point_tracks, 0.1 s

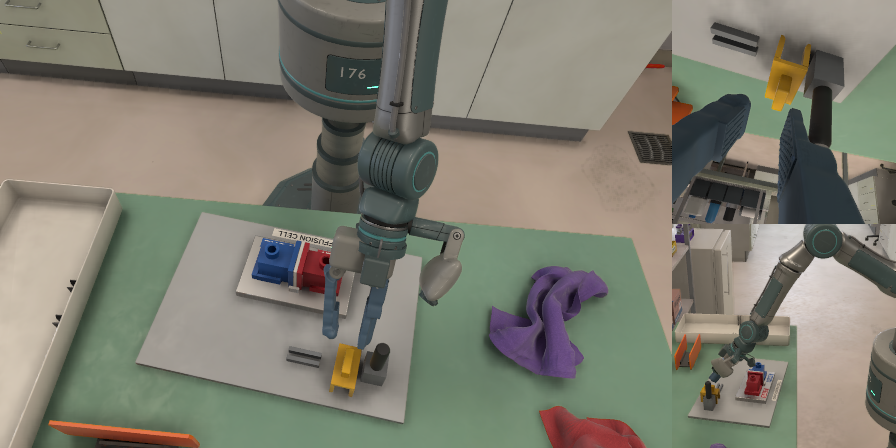R 32 155 672, -18 93 34, 98 21 -6, 30. Camera 760, 7 -56 -83
0: (375.6, 256.8, 0.632)
1: (340.6, 330.4, 0.674)
2: (375.6, 338.2, 0.671)

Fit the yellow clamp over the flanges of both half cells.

0: (374.9, 260.3, 0.633)
1: (340.0, 333.5, 0.675)
2: (375.0, 341.3, 0.672)
